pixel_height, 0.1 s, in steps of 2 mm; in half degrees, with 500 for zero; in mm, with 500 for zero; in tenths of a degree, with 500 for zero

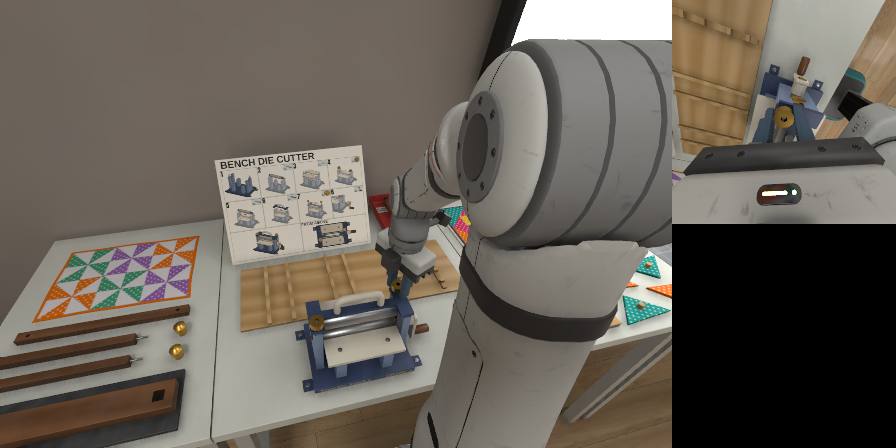R 130 532 446, 0 100 0, 59 0 -81, 26. Base. Camera 1500, 0 63 77, 100 0 0

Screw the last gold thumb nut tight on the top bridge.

R397284485500562500474
